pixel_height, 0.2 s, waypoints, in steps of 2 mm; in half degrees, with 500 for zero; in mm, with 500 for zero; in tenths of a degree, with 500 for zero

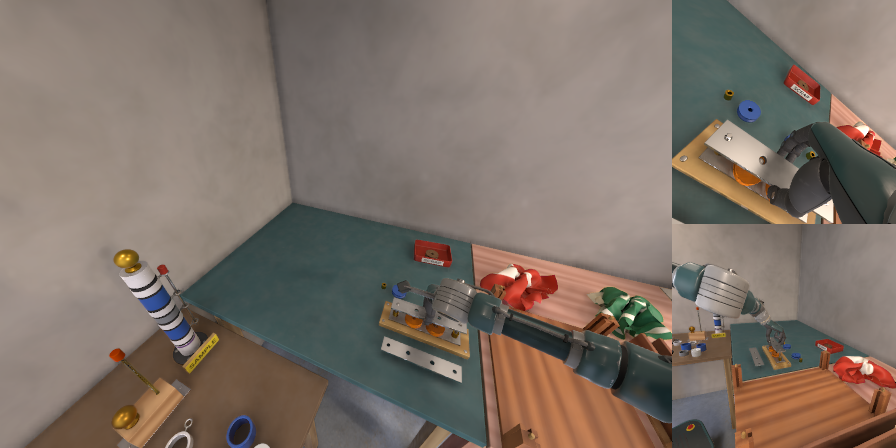R 268 593 392, -1 100 -1, 39 2 92, 36, tips 15 21 124, 23 72 125, 5 72 125, -11 42 56, -22 42 51. Base. Camera 1453, 0 57 82, 100 0 0

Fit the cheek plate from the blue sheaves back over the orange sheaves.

R426313428501501499485t502529491i499484496m500485495r500500500l501500501 B500500500
